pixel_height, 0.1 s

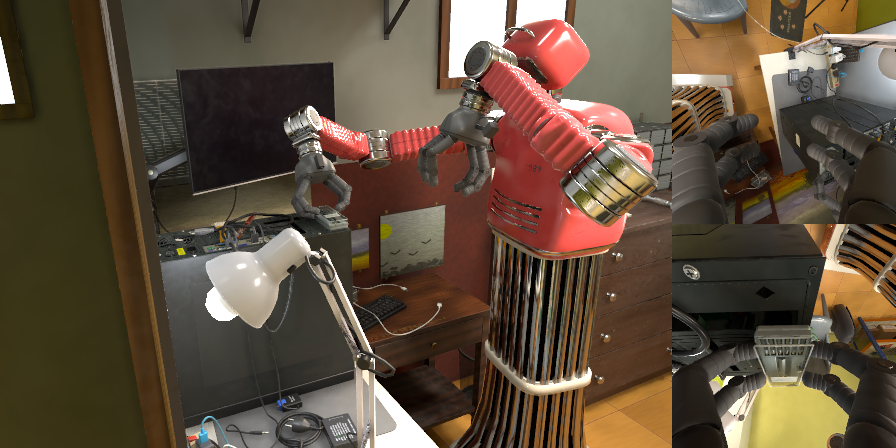R -34 356 1149, 22 84 -50, 92 0 40, 43, tips 18 -30 131, 18 30 131, -18 27 131, -18 -28 131. L 207 250 983, -33 94 -9, -91 -34 -23, 56, tips 18 37 141, 18 -35 141, -18 -35 141, -18 35 141. Camera 758, -1 31 95, 100 3 0

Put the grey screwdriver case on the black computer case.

R325215402502500501499t500500500i500501500m500503500r500498500 L445184508500500500488t500494498i500507498m500507498r500493498
